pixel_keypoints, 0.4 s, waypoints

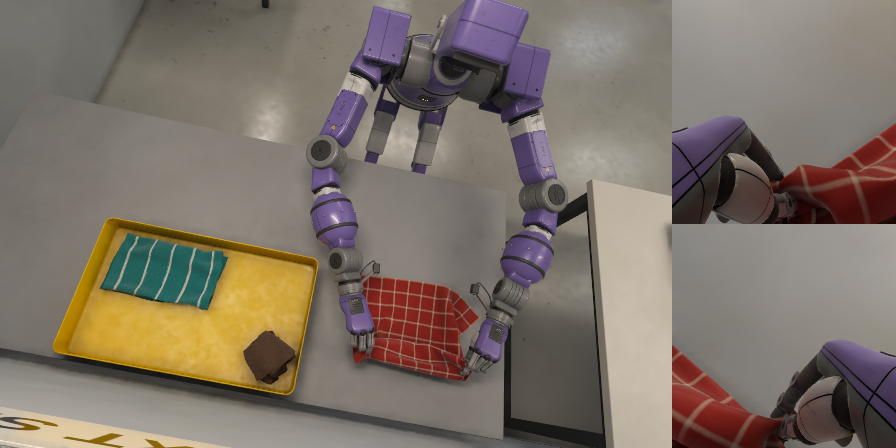R 69 308 989, 4 91 42, 21 40 -89, 0, tips 10 49 123, 21 57 125, 6 47 66, -10 43 56. L 324 362 1002, -43 81 39, 26 -31 92, 0, tips 16 -47 123, 16 -62 125, 7 -45 63, -10 -43 56. Base. Camera 1882, 12 -36 -93

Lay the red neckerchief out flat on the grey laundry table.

R526623495523670513530695477t506461501i494529501m500496507r500497510 L655662494627700512627724475t500538501i499478500m500501510r500503510 B500500500
